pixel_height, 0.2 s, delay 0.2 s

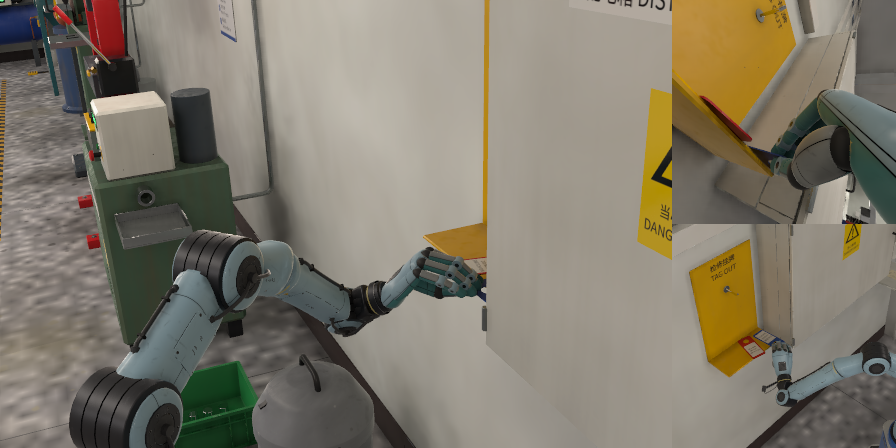R 207 682 1310, 92 20 -33, 19 -98 -5, 0, tips 18 47 147, 25 62 149, 5 61 149, -15 57 145, -33 60 130. Camera 693, -2 39 92, 100 6 0

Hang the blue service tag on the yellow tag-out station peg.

R464267039490483493500t502521491i499487495m500493497r500500500l500500500
